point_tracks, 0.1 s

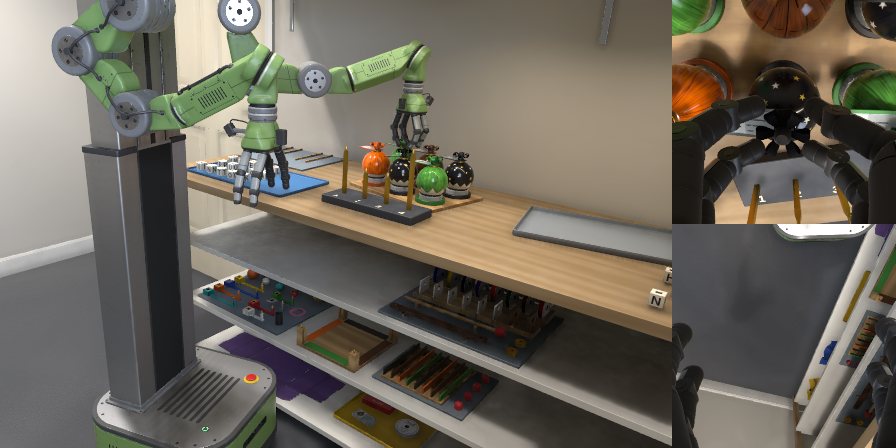R -156 -72 1185, -4 94 33, 36 -29 89, 126, tips 18 -74 147, 18 74 147, -18 74 147, -18 -74 147. L 221 -247 1689, -4 94 33, 63 28 -73, 27, tips 18 21 147, 18 -21 146, -18 -22 146, -18 23 146. Base. Camera 478, 4 -94 -33
0: (261.8, 133.4, 1.146)
1: (244.8, 198.1, 1.120)
2: (277.6, 181.7, 1.250)
3: (0.018, -0.074, 0.147)
4: (0.018, 0.074, 0.147)
5: (-0.018, 0.074, 0.147)
6: (-0.018, -0.074, 0.147)
10: (410.9, 101.8, 1.650)
11: (413.2, 143.1, 1.672)
12: (402.2, 140.5, 1.706)
13: (0.018, 0.021, 0.147)
14: (0.018, -0.021, 0.146)
15: (-0.018, -0.022, 0.146)
16: (-0.018, 0.023, 0.146)
base: (0.000, 0.000, 0.000)

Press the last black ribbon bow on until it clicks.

0: (261.9, 133.5, 1.146)
1: (244.9, 198.1, 1.120)
2: (277.6, 181.7, 1.250)
10: (410.9, 101.9, 1.650)
11: (412.7, 143.1, 1.674)
12: (402.7, 140.7, 1.705)
13: (0.018, 0.020, 0.147)
14: (0.018, -0.020, 0.146)
15: (-0.018, -0.021, 0.146)
16: (-0.018, 0.023, 0.147)
